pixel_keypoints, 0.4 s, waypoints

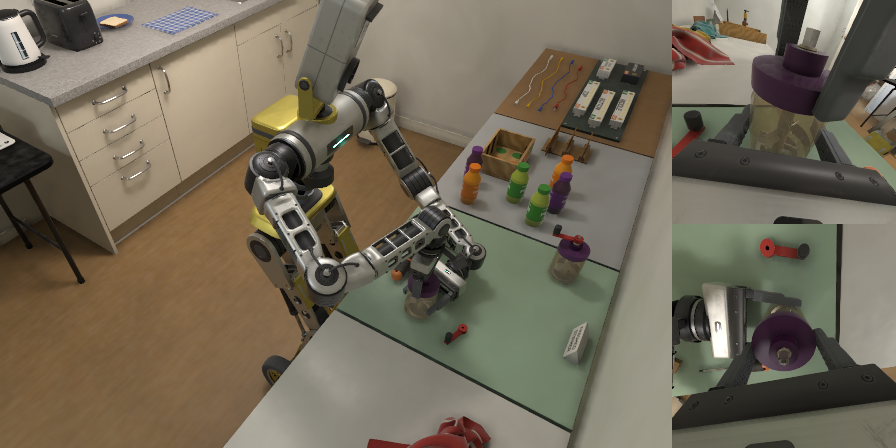R 225 149 1253, 1 73 68, -51 58 -63, 80. L 220 201 1294, -79 53 -31, -60 -54 59, 79. Base. Camera 1079, 0 -74 -68

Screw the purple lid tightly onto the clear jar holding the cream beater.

R592538503603584480569588526 L613573499570595497592627502 B500500500
